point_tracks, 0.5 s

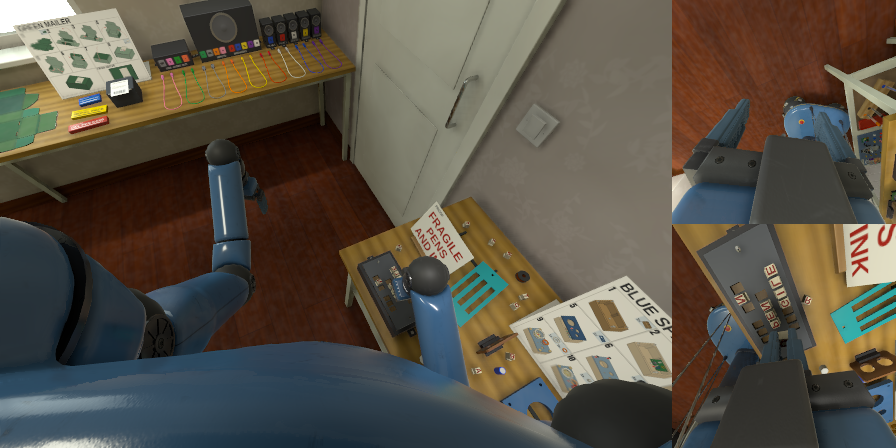R 191 184 713, 8 38 92, 98 -22 1, 13. L -278 -56 846, 0 51 86, 98 15 -9, 94. Base. Camera 1586, 0 -51 -86
0: (415.2, 283.9, 0.603)
1: (400.1, 293.0, 0.713)
2: (412.2, 290.2, 0.714)
10: (235.8, 180.9, 0.743)
11: (265.1, 207.9, 0.841)
12: (230.8, 202.7, 0.851)
base: (0.000, 0.000, 0.000)

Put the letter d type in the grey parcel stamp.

0: (396.9, 286.6, 0.617)
1: (383.8, 295.2, 0.727)
2: (393.9, 290.3, 0.731)
